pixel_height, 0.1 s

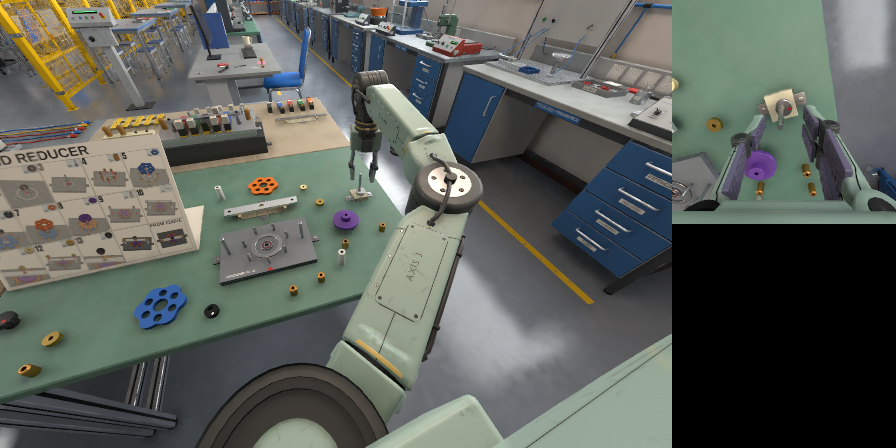R 82 429 632, 0 100 0, 100 0 1, 48. Base. Camera 521, 0 72 69, 100 0 0

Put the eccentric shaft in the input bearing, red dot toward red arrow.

R360180068500500500499 B500500500
